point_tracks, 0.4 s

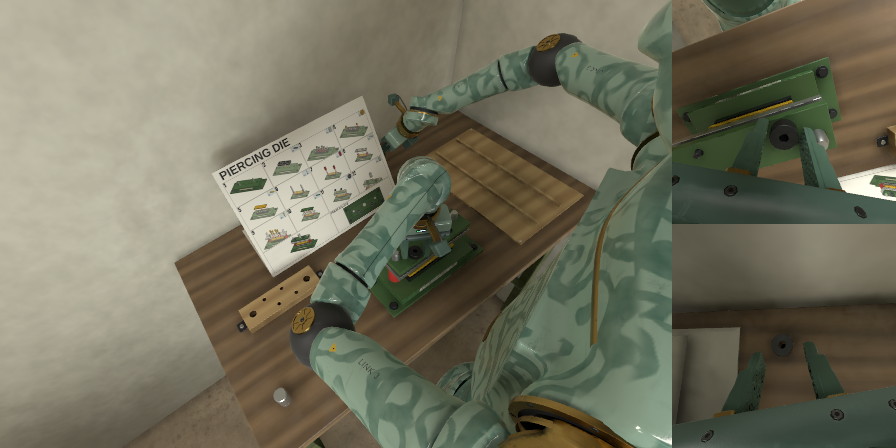R 156 -235 1073, -30 22 93, 69 -62 37, 42. L 167 57 746, 11 60 79, -99 11 6, 34. Base. Camera 779, -12 -60 -79
0: (405.5, 127.0, 0.962)
1: (379.7, 151.1, 1.062)
2: (392.7, 140.1, 1.085)
10: (418.3, 214.8, 0.651)
11: (401.3, 251.5, 0.747)
12: (427.1, 248.8, 0.744)
base: (0.000, 0.000, 0.000)

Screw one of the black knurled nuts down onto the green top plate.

0: (405.5, 127.0, 0.962)
1: (379.7, 151.1, 1.062)
2: (392.6, 140.1, 1.085)
10: (418.5, 214.6, 0.651)
11: (407.6, 259.2, 0.734)
12: (421.0, 241.0, 0.757)
